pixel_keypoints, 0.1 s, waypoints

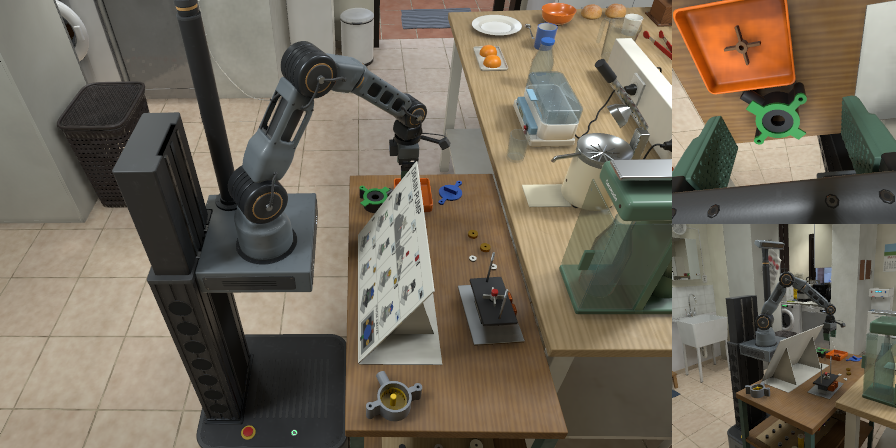R 197 -155 1503, 5 73 69, 1 69 -73, 88. Base. Camera 1964, -4 -73 -69

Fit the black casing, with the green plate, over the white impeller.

R545385539542419535547453537 B500500500
